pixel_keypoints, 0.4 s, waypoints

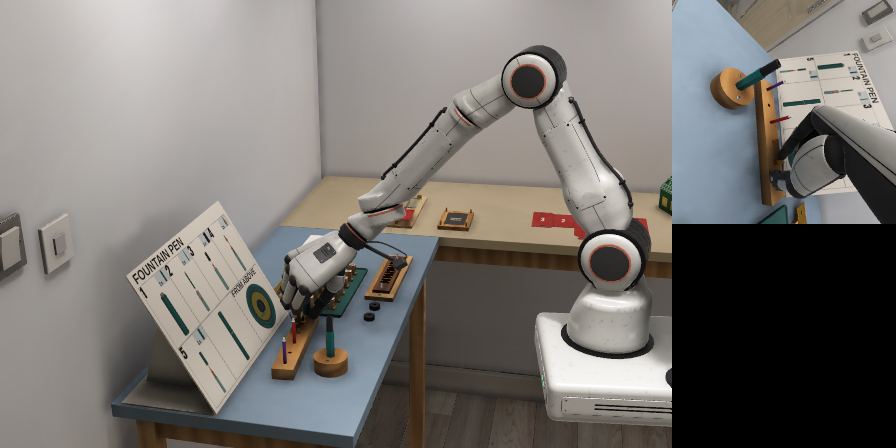R -66 195 1837, -25 74 63, -80 21 -57, 11, tips 21 41 177, 22 85 179, 9 62 106, -14 57 93, -30 55 85. Base. Camera 863, -3 -94 -35

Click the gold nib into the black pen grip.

R482577500471633498464637502t500511499i501495499m500500499r500500500l501500500 B500500500
